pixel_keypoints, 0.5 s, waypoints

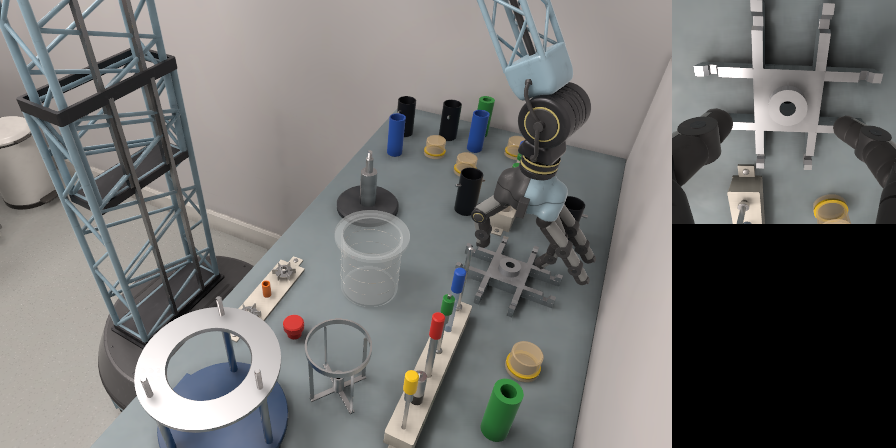R 330 45 975, 0 76 65, 87 33 -38, 86, tips 0 -56 176, 30 125 157, 0 53 178, -30 125 157. Base. Camera 746, 0 -76 -65

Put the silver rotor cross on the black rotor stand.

R687488534648547529698573534t500505500i500501500m500495500r500501500 B500500500
